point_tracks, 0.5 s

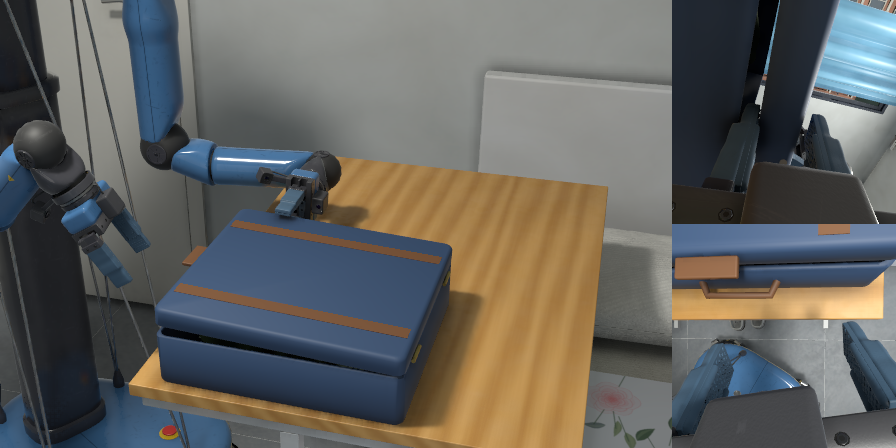R -321 56 1510, 51 77 39, -11 51 -85, 90. L -90 -3 1683, -28 44 -85, 6 -88 -48, 38. Base. Camera 886, -1 -89 -46
0: (82.1, 199.3, 1.463)
1: (139.3, 240.5, 1.557)
2: (118.7, 278.7, 1.463)
10: (304.8, 192.6, 1.785)
11: (283.9, 206.5, 1.669)
12: (282.9, 236.0, 1.697)
base: (0.000, 0.000, 0.000)

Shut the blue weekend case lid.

0: (81.9, 199.1, 1.463)
1: (139.1, 240.4, 1.557)
2: (118.5, 278.5, 1.463)
10: (306.1, 190.0, 1.793)
11: (285.5, 203.7, 1.677)
12: (284.4, 232.9, 1.704)
